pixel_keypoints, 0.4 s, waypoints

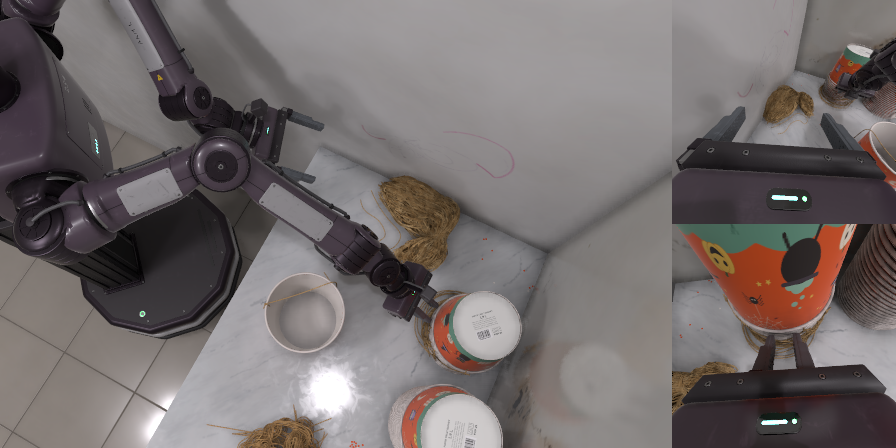R 201 187 1174, 56 53 64, -48 84 -27, 25. L -47 -148 1115, 90 26 35, -14 93 -33, 110. Camera 1262, 0 -30 -95

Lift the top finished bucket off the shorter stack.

R571596498603620498594647498 L421364500
